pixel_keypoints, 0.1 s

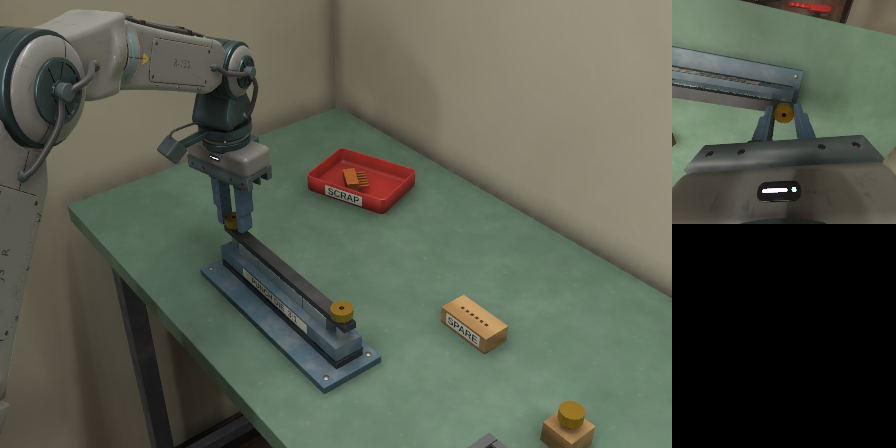R -140 -8 1139, 2 83 56, -79 -33 52, 27. Camera 730, -2 -82 -57

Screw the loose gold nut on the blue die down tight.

R391375500403500496395477503
